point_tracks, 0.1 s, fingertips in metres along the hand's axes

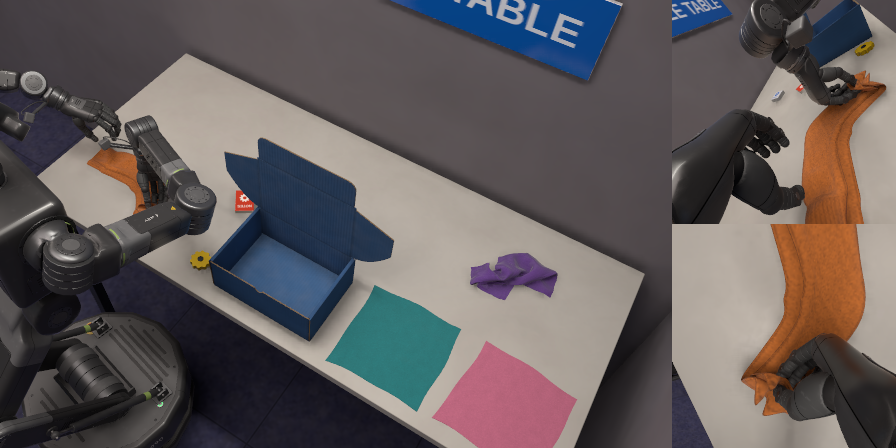R -515 -49 1824, 6 100 5, -10 -5 99, 0, tips 16 44 122, 21 58 125, 4 56 124, -13 53 121, -28 55 109. L -655 -246 1871, 30 61 73, -94 5 34, 50, tips 15 -14 125, 21 -79 125, 4 -80 125, -12 -80 122, -27 -82 109. Base. Camera 2297, 4 -59 -81
0: (145.0, 161.5, 1.818)
1: (147.5, 205.2, 1.814)
2: (148.8, 205.1, 1.834)
3 thumb: (0.016, 0.044, 0.122)
4 index: (0.021, 0.058, 0.125)
5 middle: (0.004, 0.056, 0.124)
6 ring: (-0.013, 0.053, 0.121)
7 little: (-0.028, 0.055, 0.109)
10: (78.3, 104.4, 1.783)
11: (93.0, 137.1, 1.883)
12: (113.4, 134.6, 1.859)
13 thumb: (0.015, -0.014, 0.125)
14 index: (0.021, -0.079, 0.125)
15 middle: (0.004, -0.080, 0.125)
16 ring: (-0.012, -0.080, 0.122)
17 little: (-0.027, -0.082, 0.109)
base: (0.000, 0.000, 0.000)

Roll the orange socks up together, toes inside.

0: (145.0, 161.3, 1.821)
1: (147.4, 204.9, 1.816)
2: (148.8, 204.9, 1.836)
3 thumb: (0.017, 0.053, 0.119)
4 index: (0.020, 0.050, 0.122)
5 middle: (0.005, 0.055, 0.123)
7 little: (-0.028, 0.056, 0.109)
10: (78.2, 104.4, 1.783)
11: (93.0, 137.1, 1.883)
12: (113.4, 134.6, 1.859)
14 index: (0.021, -0.080, 0.125)
